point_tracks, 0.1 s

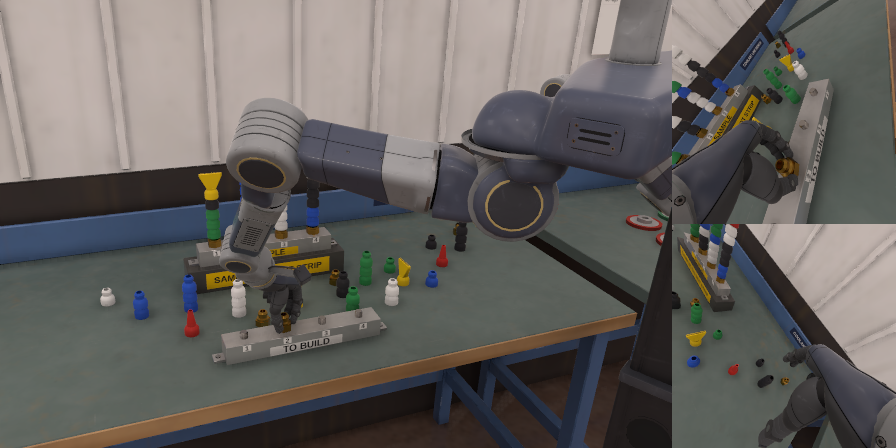R 389 -128 1441, -2 92 40, -74 -28 61, 96, tips 15 -12 123, 24 105 124, 6 106 125, -10 40 66, -21 39 60. L -101 190 1175, -2 91 42, -42 37 -83, 23, tips 16 -26 124, 25 -63 125, 7 -64 125, -10 -41 57, -22 -41 52. Base. Camera 1555, 2 -92 -40
0: (502.9, 121.1, 1.393)
1: (518.6, 175.7, 1.405)
2: (475.1, 164.8, 1.476)
3: (0.015, -0.012, 0.123)
4: (0.024, 0.105, 0.124)
5: (0.006, 0.106, 0.125)
6: (-0.010, 0.040, 0.066)
7: (-0.021, 0.039, 0.060)
10: (282.9, 266.3, 1.125)
11: (278.4, 325.3, 1.158)
12: (289.1, 314.4, 1.193)
13: (0.016, -0.026, 0.124)
14: (0.025, -0.063, 0.125)
15: (0.007, -0.064, 0.125)
16: (-0.010, -0.041, 0.057)
17: (-0.022, -0.041, 0.052)
base: (0.000, 0.000, 0.000)

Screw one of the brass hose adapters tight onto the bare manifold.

0: (502.9, 121.2, 1.393)
1: (518.5, 175.8, 1.405)
2: (475.0, 164.9, 1.476)
4: (0.024, 0.106, 0.124)
5: (0.005, 0.106, 0.125)
10: (282.0, 265.8, 1.126)
11: (277.7, 321.8, 1.168)
12: (289.4, 316.9, 1.184)
13: (0.016, -0.048, 0.118)
14: (0.023, -0.052, 0.122)
15: (0.006, -0.055, 0.121)
16: (-0.010, -0.042, 0.056)
17: (-0.022, -0.042, 0.051)
